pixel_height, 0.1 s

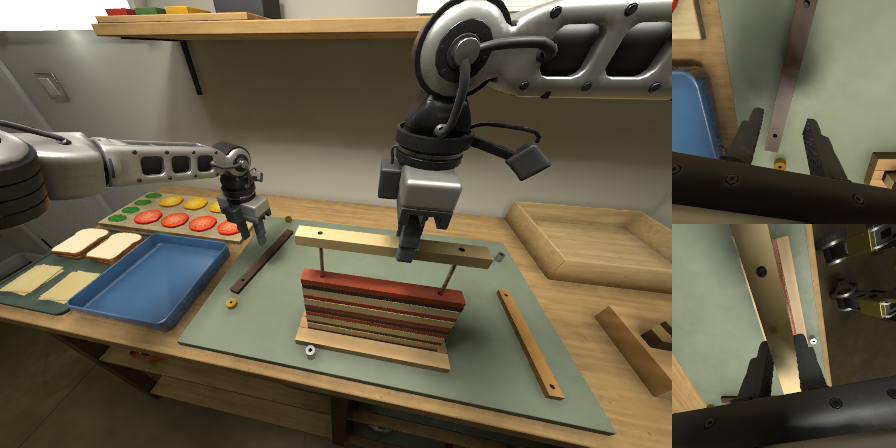R 93 209 224, 0 100 0, -18 0 -98, 23. L -214 382 438, 0 100 0, 92 0 -40, 43. Base. Head 0 38. Camera 502, 0 61 79, 100 0 0

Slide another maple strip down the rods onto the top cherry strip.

R402249283500500500477 L253240106500500500495 B500500500
